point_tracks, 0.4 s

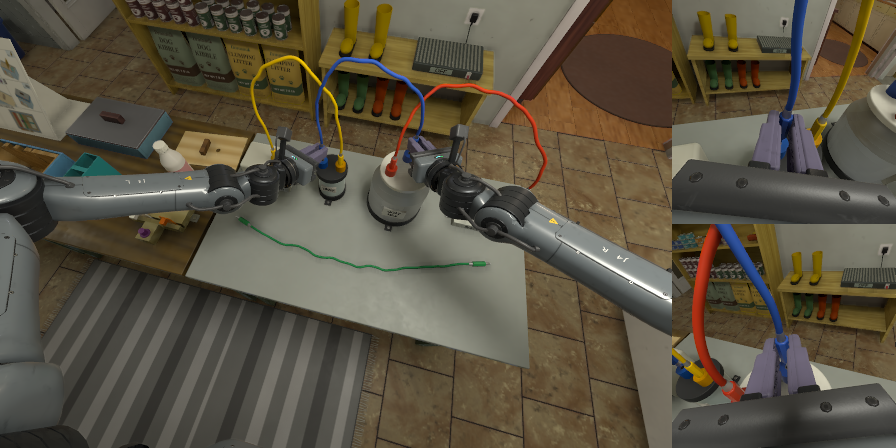R 193 -192 637, -18 -67 72, 98 -18 8, 14. L -43 -191 695, 54 -52 66, 81 53 -25, 14. Base. Camera 736, 0 -42 -91
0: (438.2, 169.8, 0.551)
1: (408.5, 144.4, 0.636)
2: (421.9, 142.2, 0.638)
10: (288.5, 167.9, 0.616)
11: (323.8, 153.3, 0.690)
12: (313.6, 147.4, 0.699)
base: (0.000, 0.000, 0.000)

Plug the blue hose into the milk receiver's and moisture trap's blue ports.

0: (435.1, 175.6, 0.569)
1: (409.1, 150.5, 0.655)
2: (416.8, 149.3, 0.657)
10: (289.5, 173.7, 0.634)
11: (321.7, 157.7, 0.710)
12: (315.8, 154.2, 0.715)
